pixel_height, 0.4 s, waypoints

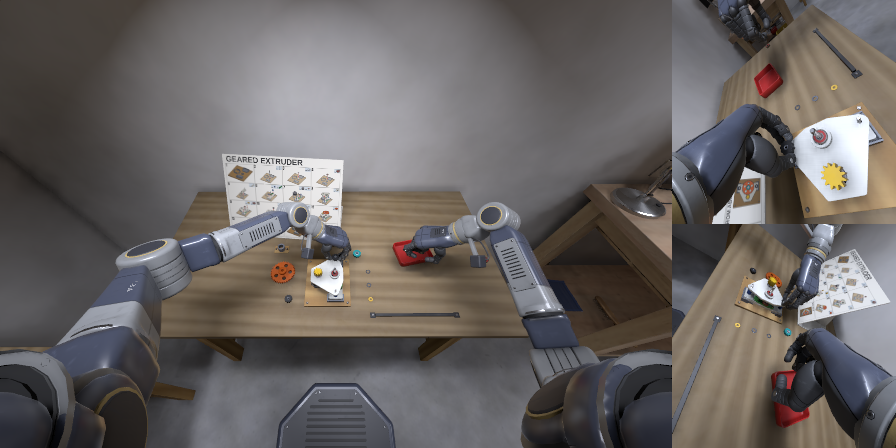R 250 605 370, -1 100 0, -94 -1 33, 11, tips 17 28 106, 17 66 108, 7 44 74, -10 40 66, -22 39 60. L 0 663 414, -1 100 0, -99 -1 -15, 18, tips 15 -28 124, 24 -61 125, 7 -63 125, -10 -41 64, -21 -39 58. Base. Head 0 50. Camera 733, 0 77 64, 100 0 0

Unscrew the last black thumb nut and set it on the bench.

R419258127500500500499t500500500i500500500m500500500r500500500l500500500 L335255071500436499485t501490497i499504499m499505498r500500496l500500496 B500500500
